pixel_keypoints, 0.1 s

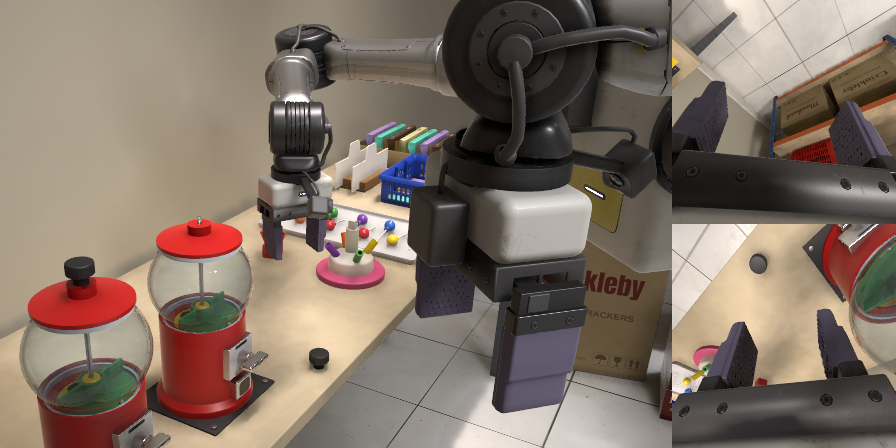R -60 29 1061, -4 93 37, -86 16 -48, 56. L 88 67 436, -4 93 38, 30 37 -88, 94. Base. Camera 649, 4 -93 -38

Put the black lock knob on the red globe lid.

R469466527489569527445586524 L670377500 B500500500
